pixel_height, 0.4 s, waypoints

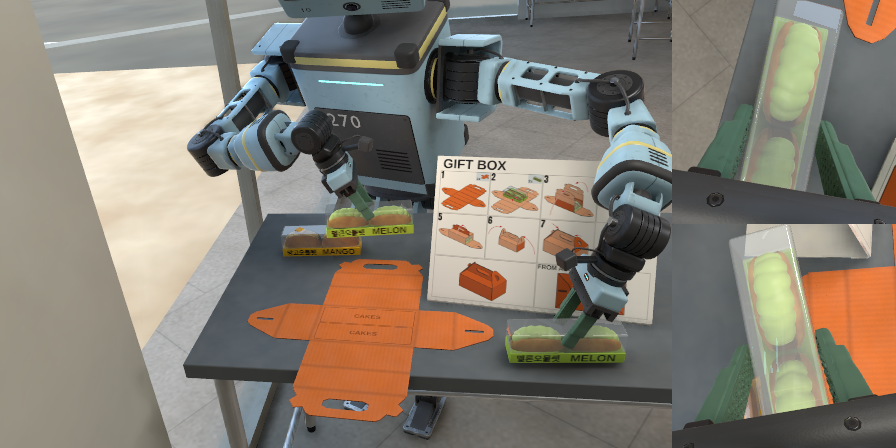R 19 575 1132, 49 87 -2, -4 0 -100, 50. L 338 664 792, -41 91 4, 9 0 100, 50. Base. Camera 732, -4 47 88, 100 9 0

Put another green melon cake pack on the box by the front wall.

R355208159500504500494 L550292148500501499494 B500500500
